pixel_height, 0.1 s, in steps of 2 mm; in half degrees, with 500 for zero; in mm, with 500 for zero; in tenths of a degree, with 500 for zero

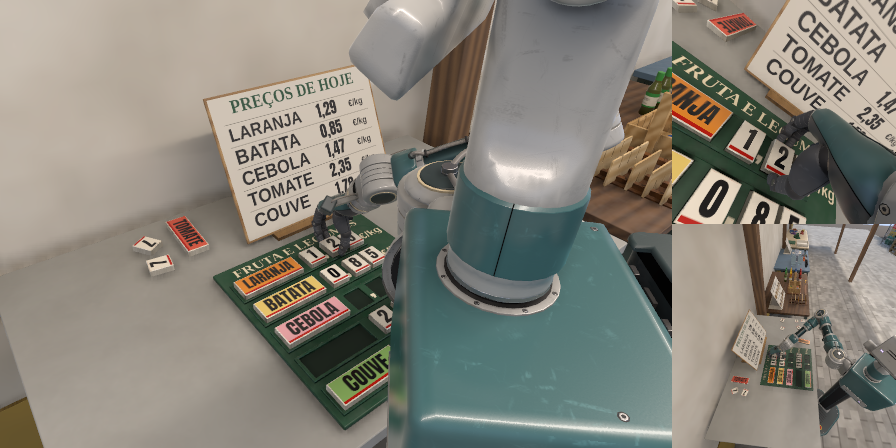R 10 622 816, -1 100 0, -63 0 78, 42, tips 15 17 124, 24 74 125, 7 75 125, -10 43 56, -22 42 51. Base. Camera 1536, 2 58 82, 100 -3 0

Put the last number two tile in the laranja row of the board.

R332242456500500500502t500500500i500502500m500502500r500500500l501499500 B500500500
